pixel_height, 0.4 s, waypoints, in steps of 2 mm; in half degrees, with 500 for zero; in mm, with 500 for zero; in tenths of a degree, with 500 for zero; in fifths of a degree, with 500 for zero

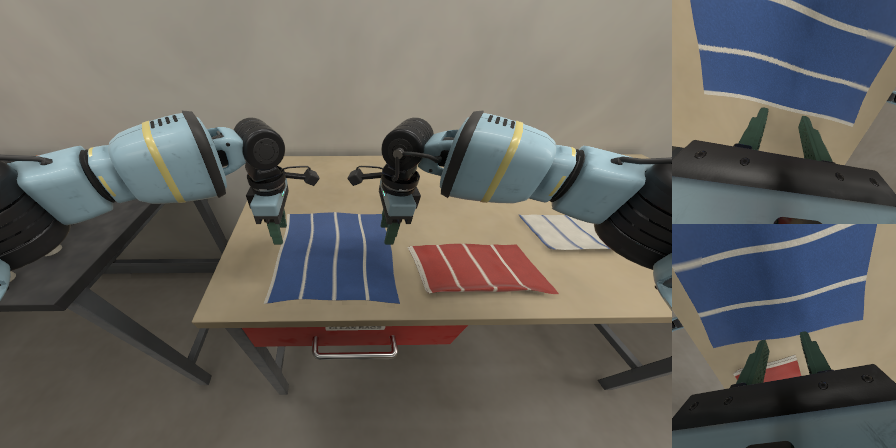R 120 368 370, -1 100 0, -1 0 100, 44. L -131 368 370, 0 100 0, 0 0 -100, 44. Base. Head 0 43. Camera 1287, 0 68 73, 100 0 0

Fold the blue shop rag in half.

R385245432 L284246432 B500500500 E500501
